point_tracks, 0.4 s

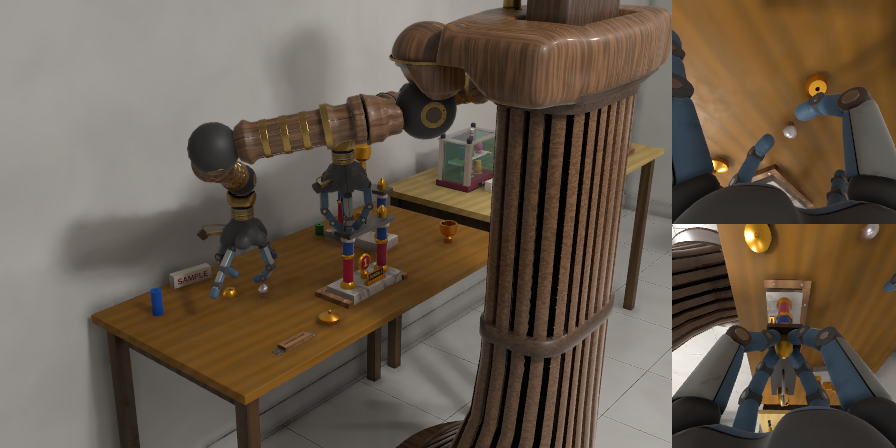R 32 -1 2176, 7 90 42, -9 -41 91, 23, tips 0 -21 179, 21 0 179, 0 22 179, -22 0 180. L -243 149 2201, 1 93 36, -89 -16 44, 49, tips 0 34 165, 146 0 158, 0 -34 164, -145 0 159. Base. Camera 1713, -1 -93 -36
0: (344.0, 181.3, 2.126)
1: (347.8, 226.1, 2.157)
2: (346.1, 219.5, 2.196)
3: (0.000, -0.021, 0.179)
4: (0.021, 0.000, 0.179)
5: (0.000, 0.022, 0.179)
6: (-0.022, 0.000, 0.180)
10: (242.9, 236.8, 2.158)
11: (234.6, 275.6, 2.216)
12: (255.9, 280.4, 2.186)
13: (0.000, 0.034, 0.165)
14: (0.146, 0.000, 0.158)
15: (0.000, -0.034, 0.164)
16: (-0.145, 0.000, 0.159)
base: (0.000, 0.000, 0.000)

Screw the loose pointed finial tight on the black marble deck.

0: (344.4, 181.1, 2.125)
1: (353.0, 225.4, 2.157)
2: (341.7, 219.8, 2.195)
3: (0.000, -0.026, 0.178)
4: (0.025, 0.000, 0.179)
5: (0.000, 0.026, 0.179)
6: (-0.026, 0.000, 0.179)
10: (242.9, 236.9, 2.158)
11: (234.6, 275.7, 2.216)
12: (255.9, 280.4, 2.186)
13: (0.000, 0.034, 0.164)
14: (0.146, 0.000, 0.157)
15: (0.000, -0.035, 0.164)
16: (-0.147, 0.000, 0.157)
